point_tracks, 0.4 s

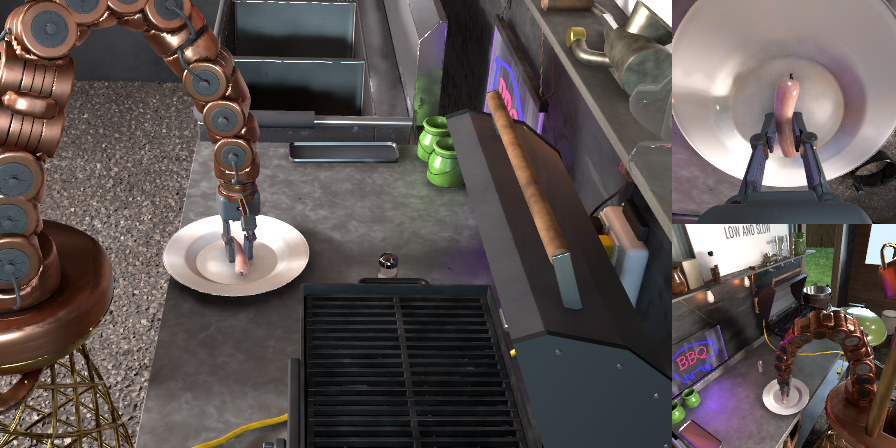R -179 51 1705, -3 84 54, -95 15 -29, 20. Camera 995, 3 -84 -54
0: (237.0, 194.9, 1.640)
1: (249.1, 248.7, 1.710)
2: (227.8, 252.1, 1.699)

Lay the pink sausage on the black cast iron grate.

0: (236.2, 164.7, 1.607)
1: (248.4, 220.9, 1.677)
2: (227.1, 224.1, 1.666)
